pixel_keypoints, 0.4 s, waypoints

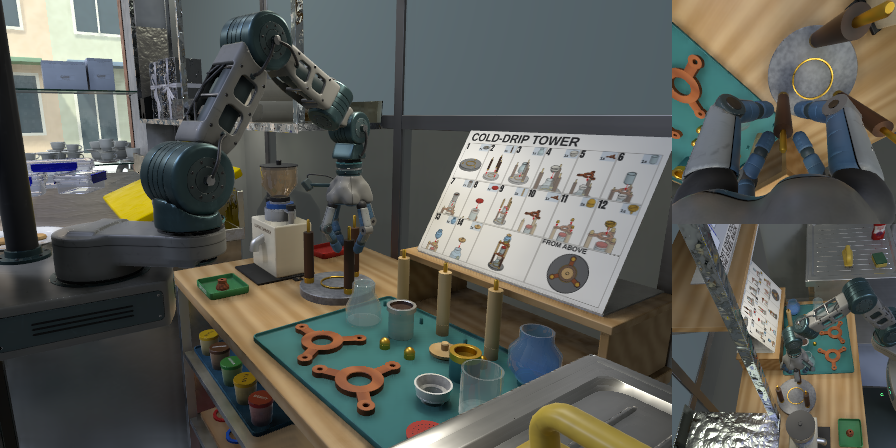R 30 44 1089, 1 97 23, 81 -14 57, 44, tips 0 -31 157, 31 0 157, 0 32 157, -32 0 157. Base. Camera 1192, 0 -97 -23

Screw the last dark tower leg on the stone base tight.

R512450501513532492512523509t500504500i495500500m500496500r505500500 B500500500
